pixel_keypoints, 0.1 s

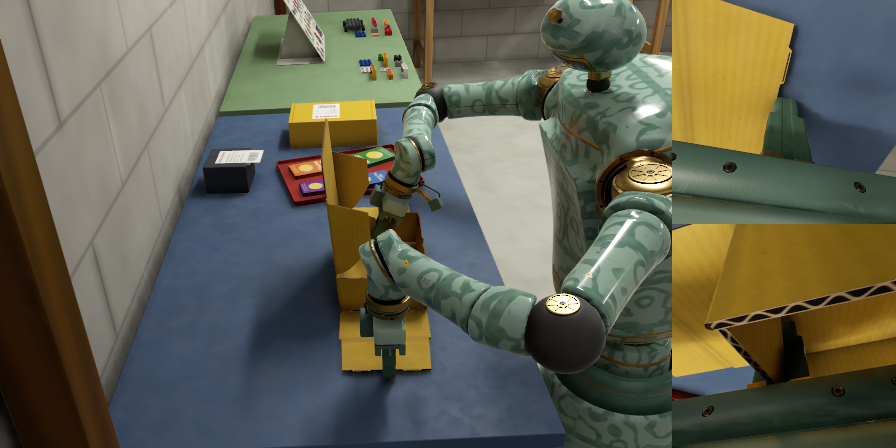R 83 29 1454, -36 80 47, -3 50 -87, 3. L 87 236 1097, 5 88 48, -2 48 -88, 0. Base. Camera 768, -5 -87 -50

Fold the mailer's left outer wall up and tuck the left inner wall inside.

R560456504537518506537528502 L550597506551700495550687500 B500500500
